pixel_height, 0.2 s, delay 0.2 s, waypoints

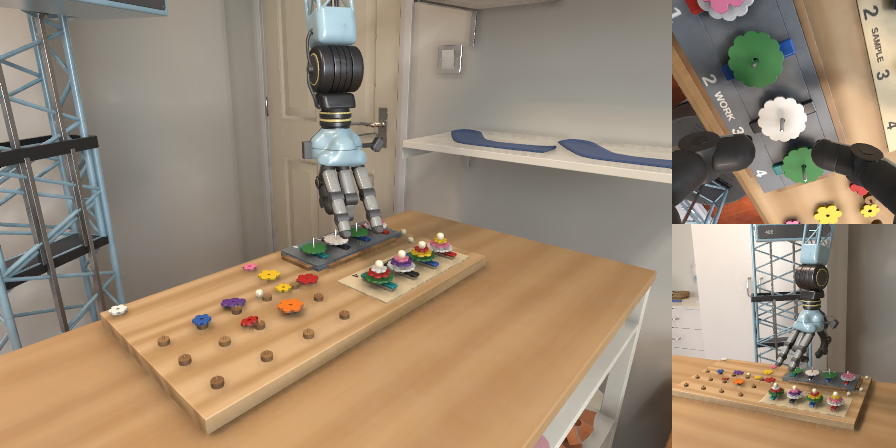R -2 276 851, 0 100 -1, 35 -1 -94, 40, tips 0 -33 158, 30 125 157, 0 30 160, -30 124 157. Camera 373, 0 32 95, 100 1 0

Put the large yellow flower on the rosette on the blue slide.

R320222094500535501501t500499500i500500501m500500500r500500500
